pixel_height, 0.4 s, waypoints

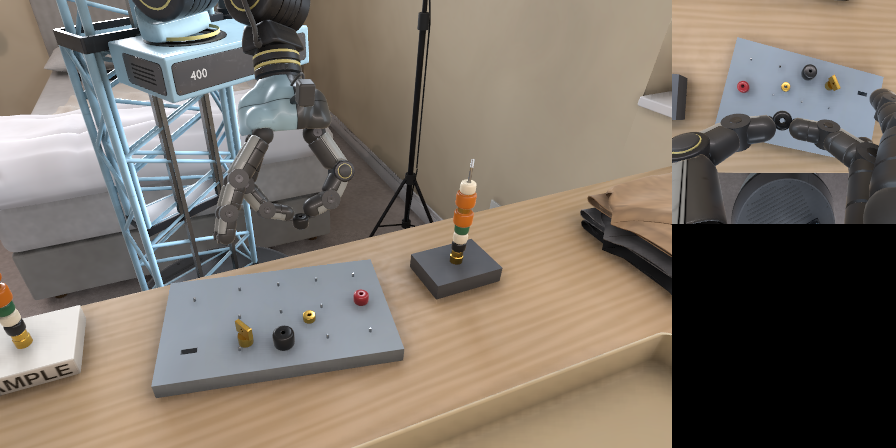R -54 323 495, 12 86 -49, -94 -7 -34, 12, tips 0 -20 158, 30 96 175, 0 15 160, -30 96 176. Camera 466, -1 56 83, 100 2 0

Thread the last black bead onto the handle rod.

R365177180500482499488t500505498i500499500m500493496r500499500
